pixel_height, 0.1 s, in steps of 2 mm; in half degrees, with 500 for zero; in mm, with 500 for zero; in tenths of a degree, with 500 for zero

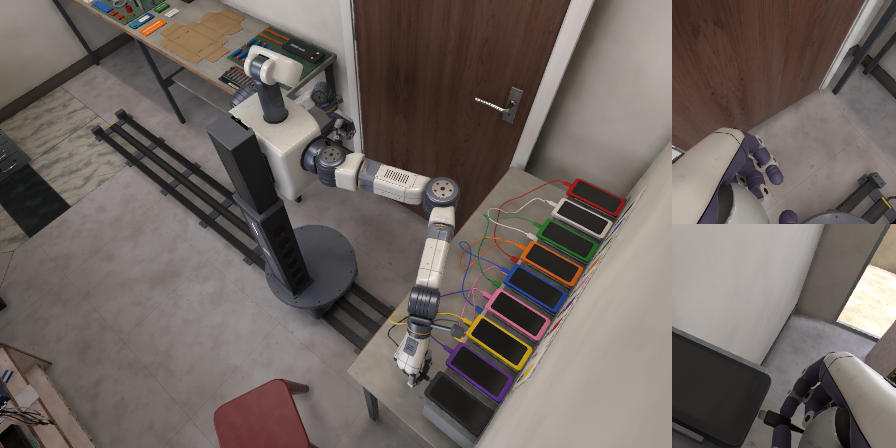R 110 1185 271, 25 93 -25, -64 -3 -77, 2, tips 17 34 106, 18 57 108, 7 45 63, -10 43 56, -22 42 51. L -99 1322 1272, -6 74 -67, -76 -46 -45, 14, tips 17 -26 106, 17 -67 108, 7 -43 74, -10 -40 66, -21 -39 60. Base. Camera 2104, -9 84 54, 99 10 0

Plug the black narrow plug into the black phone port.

R422376460500500500498t500503499i501495498m500500502r500500501l501500501 L344140391500500500501t500501501i500500500m500500500r500500500l501500499 B500500500
